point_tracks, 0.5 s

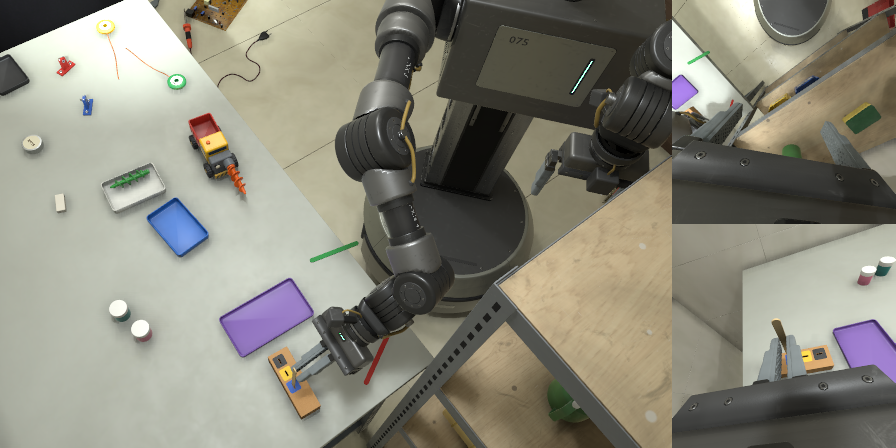R -61 260 1091, -76 61 22, -52 -78 36, 9. L 374 -46 965, -7 46 89, 98 22 -4, 110. Camera 1931, 7 -46 -89
0: (352.6, 331.4, 1.064)
1: (304.5, 377.4, 1.085)
2: (296.4, 363.3, 1.096)
10: (609.7, 150.7, 0.859)
11: (615.6, 202.7, 0.963)
12: (533.2, 184.8, 0.968)

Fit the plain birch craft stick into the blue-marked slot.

0: (351.3, 332.7, 1.072)
1: (303.0, 376.1, 1.097)
2: (297.4, 366.4, 1.104)
10: (609.5, 150.5, 0.859)
11: (615.4, 202.6, 0.963)
12: (533.0, 184.6, 0.968)
